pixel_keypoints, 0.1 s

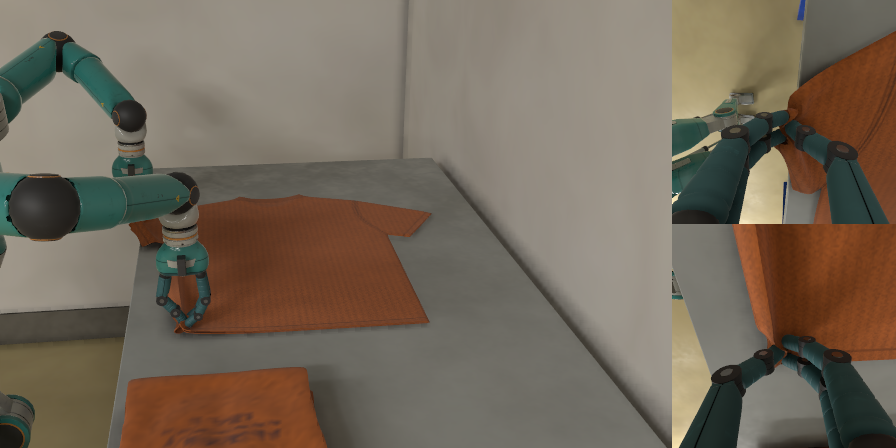R -267 165 1532, 0 92 38, 99 -6 14, 0, tips 0 -8 145, 12 6 147, -12 4 146. L -463 -21 1977, -3 93 37, 99 -3 15, 0, tips 0 10 146, 12 -3 147, -12 -4 146. Base. Camera 763, 1 -93 -38

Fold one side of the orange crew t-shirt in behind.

R338546499t500530480i500475486m500478487 L292411499298485499289485499t500469480i500526484m500523486 B500500500
